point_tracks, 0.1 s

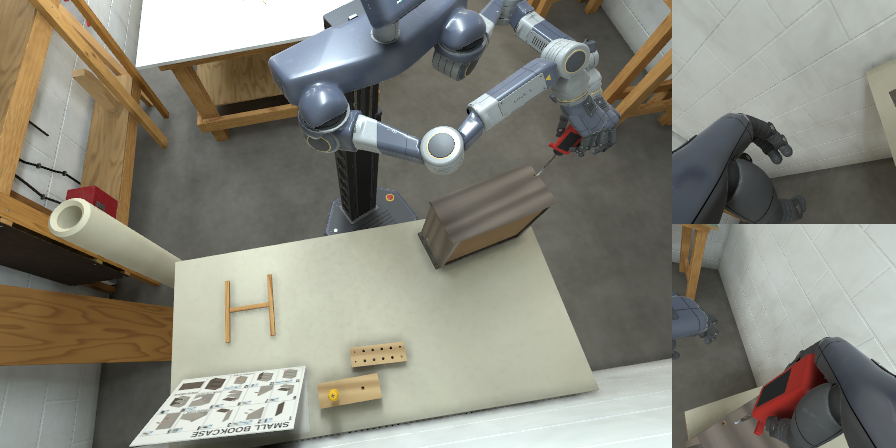R 595 -221 883, 11 36 93, 79 53 -30, 35, tips 13 22 124, 16 72 125, 2 73 125, -14 65 122, -28 87 110. L 748 -236 1033, 22 60 77, -48 -62 62, 44, tips 15 -17 124, 23 -76 125, 6 -76 125, -10 -41 66, -21 -39 60. Base. Camera 2031, -8 -40 -91
0: (597.5, 103.9, 0.772)
1: (559.2, 131.0, 0.892)
2: (580.8, 140.9, 0.875)
3: (0.013, 0.022, 0.124)
4: (0.016, 0.072, 0.125)
5: (0.002, 0.073, 0.125)
6: (-0.014, 0.065, 0.122)
7: (-0.028, 0.087, 0.110)
10: (602.2, 109.1, 0.941)
11: (577.6, 138.4, 1.053)
12: (597.6, 148.7, 1.014)
13: (0.015, -0.017, 0.124)
14: (0.023, -0.076, 0.125)
15: (0.006, -0.076, 0.125)
16: (-0.010, -0.041, 0.066)
17: (-0.021, -0.039, 0.060)
base: (0.000, 0.000, 0.000)

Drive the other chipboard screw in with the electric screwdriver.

0: (595.8, 101.7, 0.785)
1: (560.8, 130.0, 0.903)
2: (576.5, 136.9, 0.891)
3: (0.018, 0.070, 0.101)
4: (0.020, 0.039, 0.112)
5: (0.004, 0.053, 0.118)
6: (-0.012, 0.066, 0.122)
7: (-0.027, 0.087, 0.110)
10: (602.1, 108.9, 0.941)
11: (577.6, 138.3, 1.053)
12: (597.5, 148.5, 1.014)
15: (0.006, -0.076, 0.126)
16: (-0.010, -0.040, 0.066)
